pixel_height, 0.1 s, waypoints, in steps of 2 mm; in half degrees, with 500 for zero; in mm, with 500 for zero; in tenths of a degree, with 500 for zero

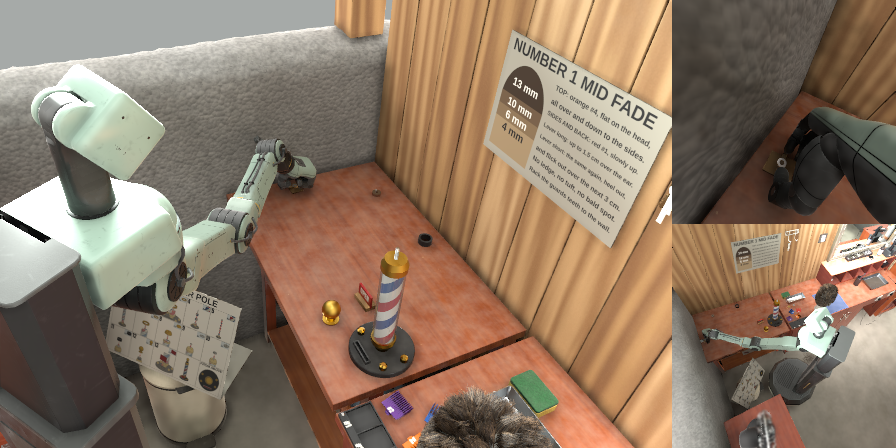R -86 1059 1464, -16 95 26, 86 0 52, 14, tips 22 33 129, 23 80 131, 8 52 89, -13 48 79. Base. Camera 1836, 3 64 77, 100 -5 0

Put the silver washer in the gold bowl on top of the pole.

R294186383501500500501t500501499i500500499m499500500r500500500 B500500500
